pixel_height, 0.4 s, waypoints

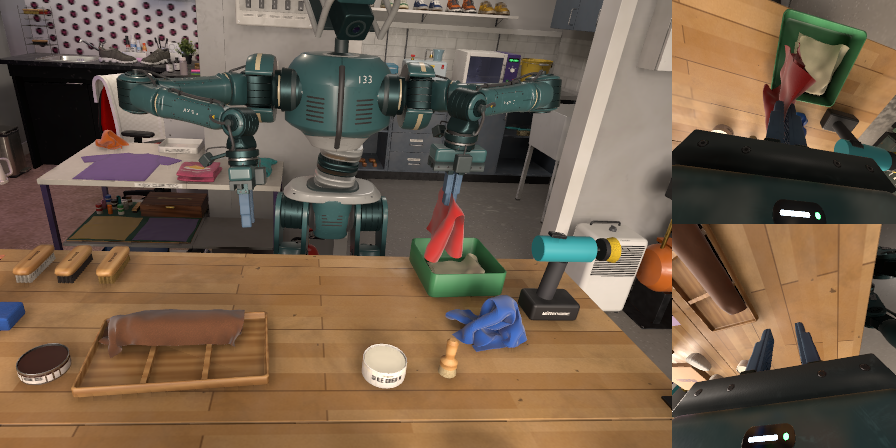R -169 432 918, 9 97 -21, -2 21 98, 31. L 274 373 953, -1 100 1, 99 0 12, 3. Base. Camera 604, 2 43 90, 100 -6 0

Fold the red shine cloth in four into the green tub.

R247219171500500500500 L472194233499501499502 B500500500
